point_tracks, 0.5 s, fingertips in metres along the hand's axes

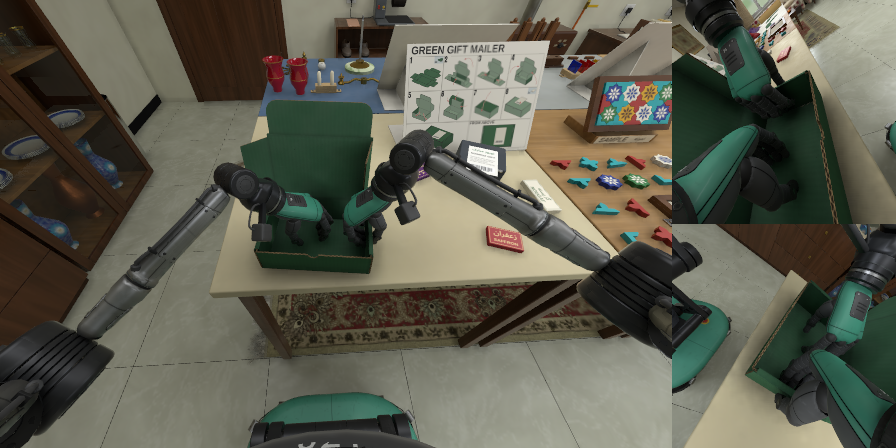R 74 36 543, 30 62 72, -95 13 28, 6, tips 15 40 122, 21 61 124, 4 62 123, -12 65 121, -27 63 109. L -60 33 574, 0 63 78, -94 27 -21, 35, tips 16 -24 124, 21 -73 125, 4 -76 125, -12 -76 122, -27 -78 109. Base. Head -3 43. Camera 1283, 1 -63 -77
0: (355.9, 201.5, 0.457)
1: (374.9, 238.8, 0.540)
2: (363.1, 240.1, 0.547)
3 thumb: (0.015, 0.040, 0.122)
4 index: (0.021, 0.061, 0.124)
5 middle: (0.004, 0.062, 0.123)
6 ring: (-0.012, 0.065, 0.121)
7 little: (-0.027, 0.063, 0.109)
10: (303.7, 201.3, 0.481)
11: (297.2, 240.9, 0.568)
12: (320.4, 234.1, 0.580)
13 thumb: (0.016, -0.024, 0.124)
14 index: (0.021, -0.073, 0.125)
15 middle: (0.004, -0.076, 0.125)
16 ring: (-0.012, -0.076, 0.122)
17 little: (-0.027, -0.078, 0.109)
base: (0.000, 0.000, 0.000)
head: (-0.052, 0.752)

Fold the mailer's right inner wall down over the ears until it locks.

0: (354.7, 200.6, 0.457)
1: (372.7, 238.3, 0.540)
2: (363.6, 239.3, 0.546)
3 thumb: (0.019, 0.065, 0.110)
4 index: (0.020, 0.043, 0.118)
5 middle: (0.005, 0.054, 0.121)
6 ring: (-0.012, 0.062, 0.121)
7 little: (-0.027, 0.060, 0.109)
10: (293.4, 178.5, 0.430)
11: (290.3, 229.2, 0.514)
12: (317.8, 216.8, 0.531)
13 thumb: (0.015, -0.017, 0.124)
14 index: (0.021, -0.075, 0.125)
15 middle: (0.004, -0.076, 0.126)
head: (-0.049, 0.753)
